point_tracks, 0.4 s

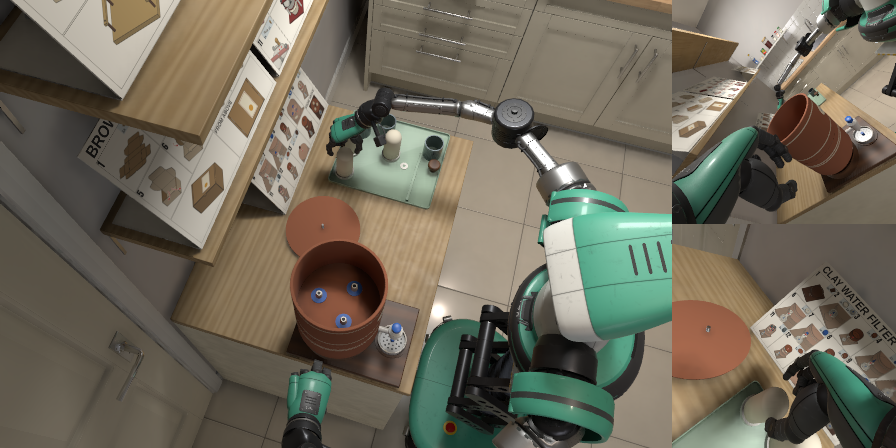R 23 -209 1687, 2 43 90, -100 9 -2, 39, tips 15 10 124, 15 83 126, 7 44 74, -10 41 66, -21 39 59. L -41 320 1142, -11 15 98, -24 95 -17, 24, tips 15 -27 124, 23 -67 125, 6 -66 125, -10 -40 66, -22 -40 59. Base. Camera 1556, 0 -43 -90
0: (342.8, 126.4, 1.579)
1: (353.1, 149.7, 1.688)
2: (332.8, 151.4, 1.686)
3: (0.015, 0.010, 0.124)
4: (0.015, 0.083, 0.126)
5: (0.007, 0.044, 0.074)
6: (-0.010, 0.041, 0.066)
7: (-0.021, 0.039, 0.059)
10: (318.7, 395.2, 1.025)
11: (311.0, 398.1, 1.139)
12: (316.6, 375.4, 1.146)
13: (0.015, -0.027, 0.124)
14: (0.023, -0.067, 0.125)
15: (0.006, -0.066, 0.125)
16: (-0.010, -0.040, 0.066)
17: (-0.022, -0.040, 0.059)
base: (0.000, 0.000, 0.000)

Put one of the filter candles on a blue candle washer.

0: (342.7, 125.4, 1.582)
1: (352.9, 148.8, 1.691)
2: (332.6, 150.6, 1.690)
3: (0.015, 0.009, 0.124)
4: (0.015, 0.084, 0.126)
6: (-0.010, 0.041, 0.065)
7: (-0.022, 0.039, 0.059)
10: (318.7, 395.3, 1.024)
11: (311.1, 398.1, 1.139)
12: (316.6, 375.6, 1.146)
13: (0.015, -0.028, 0.124)
17: (-0.021, -0.040, 0.059)
